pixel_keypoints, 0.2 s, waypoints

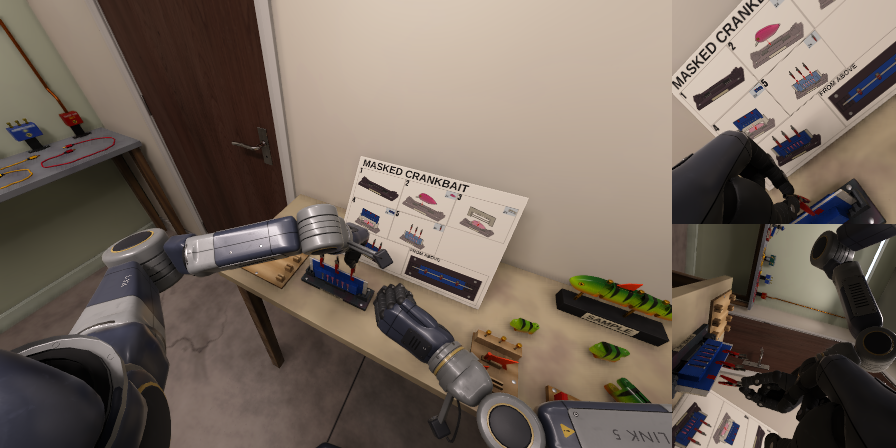R 115 138 497, 8 -42 91, -95 -31 -5, 12, tips 15 28 124, 15 66 125, 6 43 74, -10 40 66, -22 39 60. L 42 90 610, -1 70 72, -50 62 -61, 0, tips 16 -39 123, 16 -55 125, 7 -45 63, -10 -43 56, -22 -41 51. Base. Camera 612, 0 -74 -67

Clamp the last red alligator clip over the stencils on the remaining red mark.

R567681500564606500551601501t500500500i500500500m500500500r500500499l500500499 L519510508515564509518555508t502483493i504519491m500500500r500500500l501501501 B500500500
